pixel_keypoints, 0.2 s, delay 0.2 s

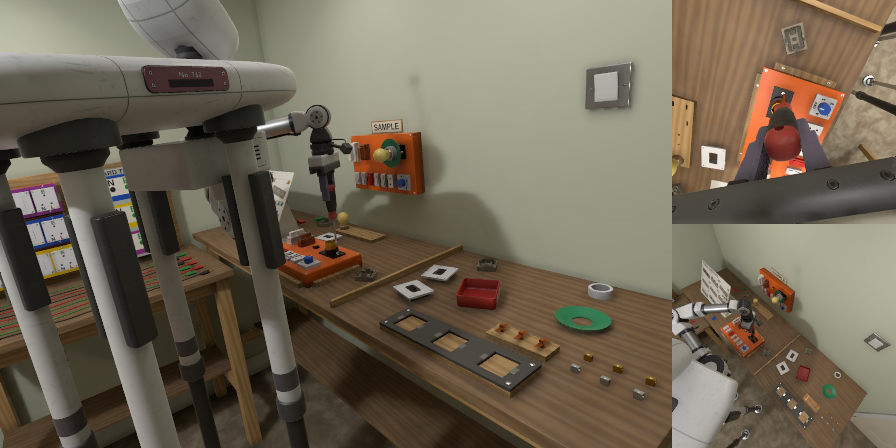R -20 -84 1195, 13 96 26, -41 29 -87, 31. Base. Camera 465, -13 -96 -26

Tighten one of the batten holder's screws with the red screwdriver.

R488400502498458496487463509 B500500500
